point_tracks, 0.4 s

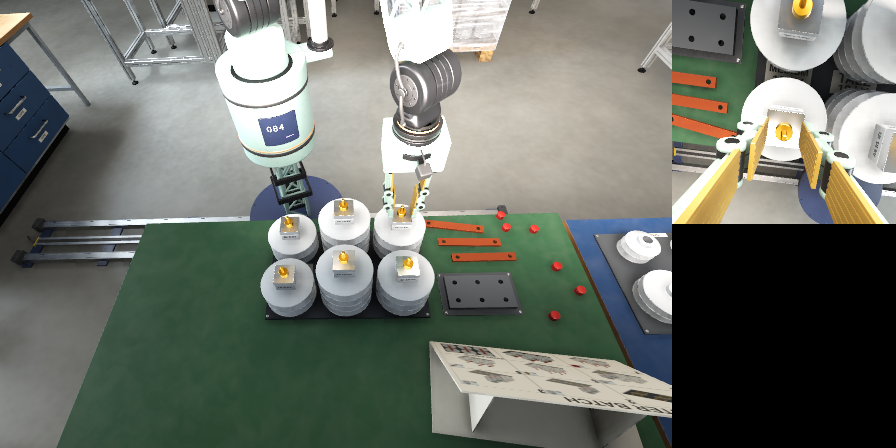R 163 -40 824, 5 57 82, -100 2 5, 42. Base. Camera 852, -6 -57 -82
0: (407.5, 172.7, 0.726)
1: (414.3, 206.3, 0.823)
2: (388.8, 206.9, 0.826)
base: (0.000, 0.000, 0.000)

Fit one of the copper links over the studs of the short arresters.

0: (419.6, 153.5, 0.691)
1: (425.1, 189.8, 0.790)
2: (399.0, 193.0, 0.789)
